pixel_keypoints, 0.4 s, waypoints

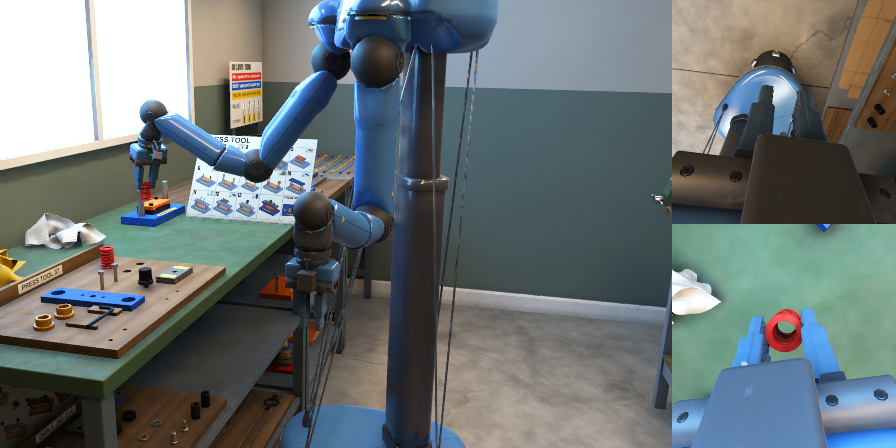R -561 -118 1901, -24 85 47, 77 -13 63, 32. L -47 192 1267, -2 97 24, -96 -9 26, 21. Base. Camera 1376, 2 -97 -24

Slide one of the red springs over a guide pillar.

R315363568308415576322413566 L476557500 B500500500
